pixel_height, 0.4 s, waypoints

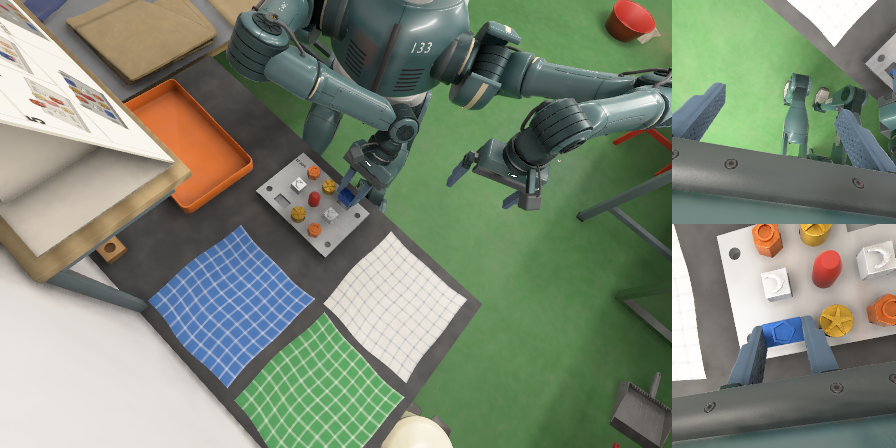R 148 729 360, -35 86 -37, -73 0 69, 35. L 379 563 304, 0 100 0, -94 0 33, 110. Base. Camera 800, 15 92 36, 99 -16 0

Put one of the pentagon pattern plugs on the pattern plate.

R347195061500500500465 L479190237 B500500500
